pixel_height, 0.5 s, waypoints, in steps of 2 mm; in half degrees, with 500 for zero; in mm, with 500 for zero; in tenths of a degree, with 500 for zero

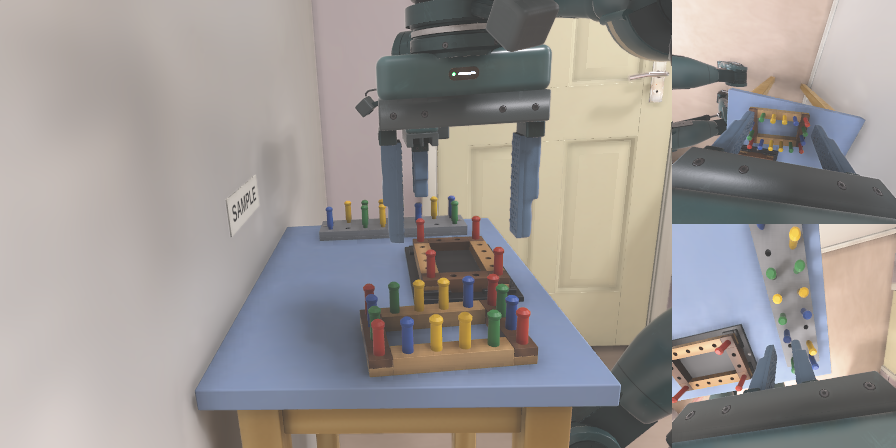R 125 180 775, 0 100 0, 7 0 100, 22. L 84 110 351, 0 100 0, -100 0 7, 80. Base. Camera 1001, -2 29 96, 100 7 0

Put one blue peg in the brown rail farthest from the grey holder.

R417203396500500500500 L456221445500500500500
